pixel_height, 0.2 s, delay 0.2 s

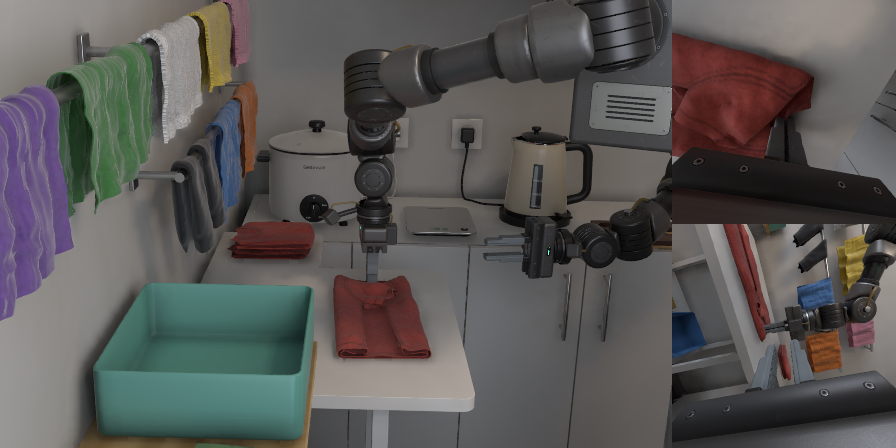R 305 565 1657, -99 0 -15, 0 -100 0, 20. L 78 632 1655, 0 100 -2, -2 2 100, 2. Base. Camera 645, 0 30 95, 100 -1 0

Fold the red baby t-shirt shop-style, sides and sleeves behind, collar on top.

R490248080 L371261054512499500498 B500500500
